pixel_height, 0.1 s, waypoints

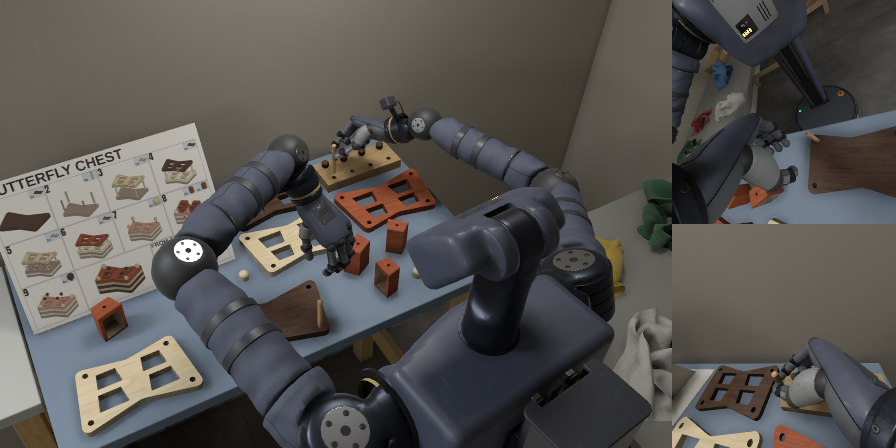R 8 1041 1278, -73 62 -29, -37 -1 93, 0, tips 15 35 125, 16 55 126, 7 45 67, -10 41 59, -21 41 53. L -24 1005 909, -9 99 8, -77 -12 63, 31, tips 15 -24 124, 21 -70 125, 4 -70 125, -12 -71 122, -27 -72 109. Base. Camera 1147, 1 71 71, 100 -1 0

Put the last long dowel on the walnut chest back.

R329169123498477500500t501507498i501493498m500500500r500500500l500500500 L318261142500500500499t500500500m500500500r500500500l500500500 B500500499
